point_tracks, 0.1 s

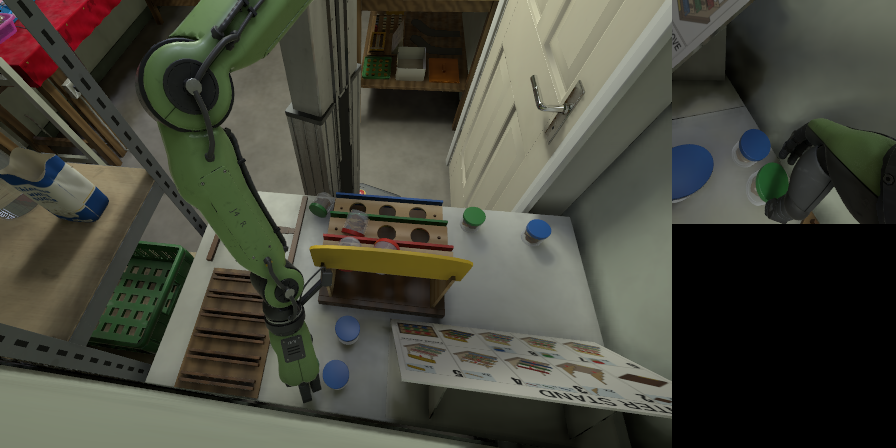R -60 270 623, -6 51 86, 28 83 -48, 56, tips 15 11 124, 24 82 125, 6 82 125, -10 40 66. Base. Camera 741, -6 -52 -85
0: (302.2, 353.5, 0.520)
1: (299.1, 344.1, 0.641)
2: (308.5, 385.4, 0.605)
3: (0.015, 0.011, 0.124)
4: (0.024, 0.082, 0.125)
5: (0.006, 0.082, 0.125)
6: (-0.010, 0.040, 0.066)
base: (0.000, 0.000, 0.000)

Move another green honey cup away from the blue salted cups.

0: (302.5, 353.3, 0.525)
1: (299.5, 344.1, 0.646)
2: (308.8, 385.2, 0.609)
5: (0.006, 0.082, 0.126)
